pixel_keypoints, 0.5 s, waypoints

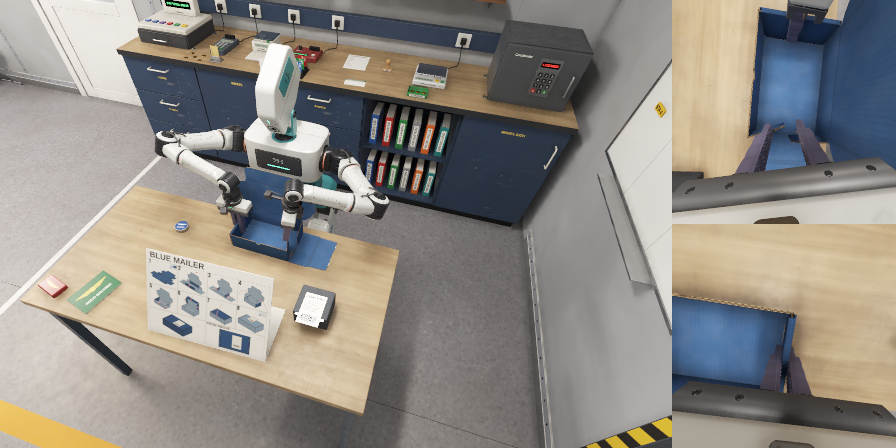R -395 23 1472, -3 67 74, -95 -24 18, 9. L -190 33 1374, -20 56 81, 8 -81 58, 44. Base. Camera 1952, 3 -67 -75

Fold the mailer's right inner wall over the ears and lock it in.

R399480507407510507403508506 L488498487477516478479522501 B500500500
